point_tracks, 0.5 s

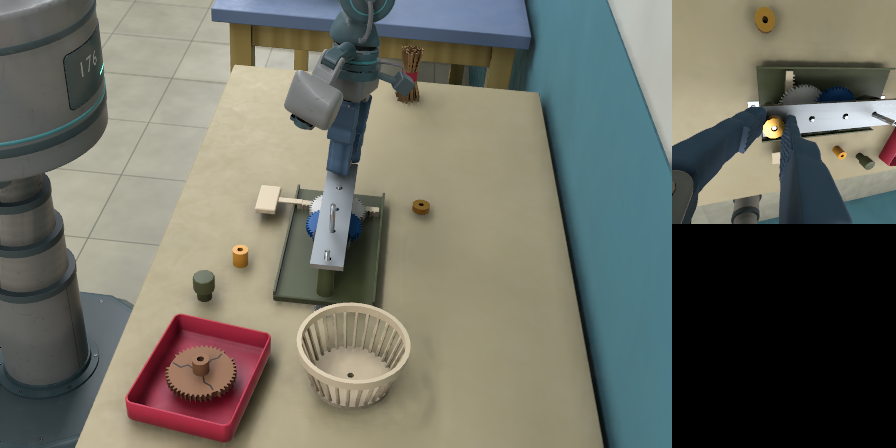R 5 -86 1263, -13 89 44, -36 38 -86, 24. Camera 771, 5 -80 -60
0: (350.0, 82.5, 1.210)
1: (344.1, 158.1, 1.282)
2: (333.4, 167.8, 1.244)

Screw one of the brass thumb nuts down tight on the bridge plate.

0: (354.2, 85.9, 1.203)
1: (340.2, 160.5, 1.272)
2: (326.9, 159.2, 1.267)
